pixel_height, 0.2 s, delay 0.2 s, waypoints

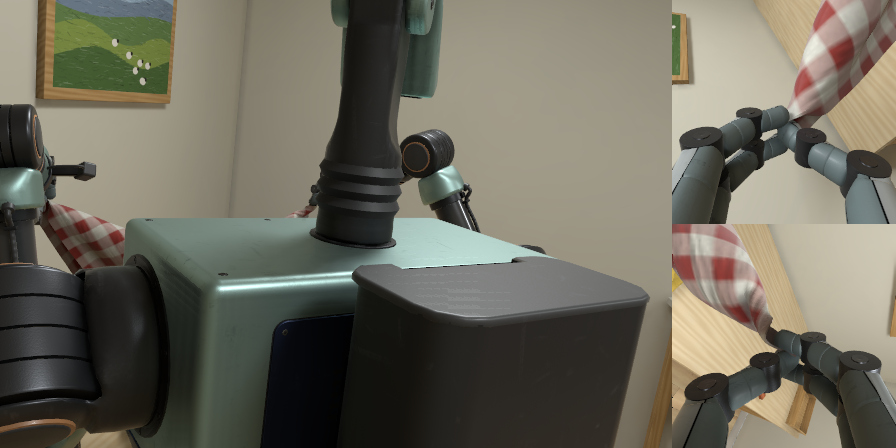R -6 184 1121, -67 50 55, -33 -86 38, 0, tips 0 2 140, 12 1 145, -12 2 144. L -394 183 869, -22 43 88, 14 90 -41, 0, tips 0 4 142, 12 -4 144, -12 -3 145. Base. Camera 646, 2 19 98, 99 -12 0

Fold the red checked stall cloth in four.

R319200463500501500500t500514492i500486492m500486493 L038196463499499499500t500482490i500515493m500515492 B474465518
